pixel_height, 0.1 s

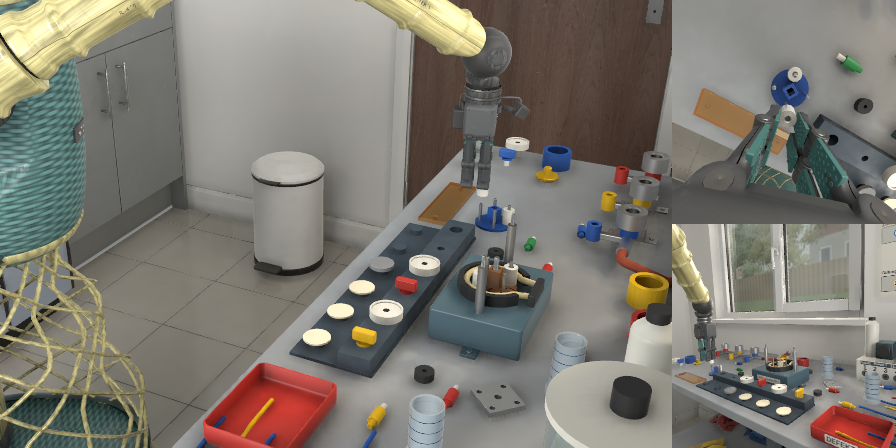R 263 652 1515, 0 100 0, -21 0 -98, 20. Camera 747, 0 45 90, 100 -1 0

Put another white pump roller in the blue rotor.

R474181084500495500494
